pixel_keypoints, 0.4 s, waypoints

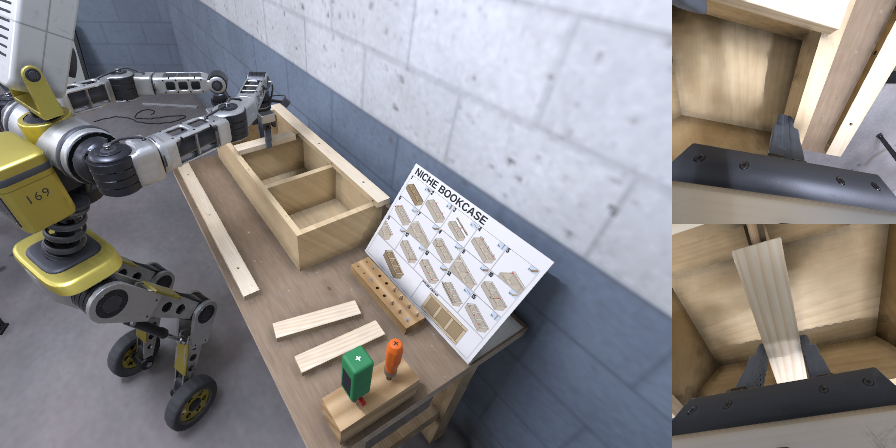R -248 -292 1315, -1 75 66, 52 57 -64, 44. L -392 -313 1371, 0 75 66, -85 34 -39, 0. Base. Camera 810, 1 -75 -66

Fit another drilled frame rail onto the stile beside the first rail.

R428328505429371502435380508 L387325501391373501396371501 B500500500
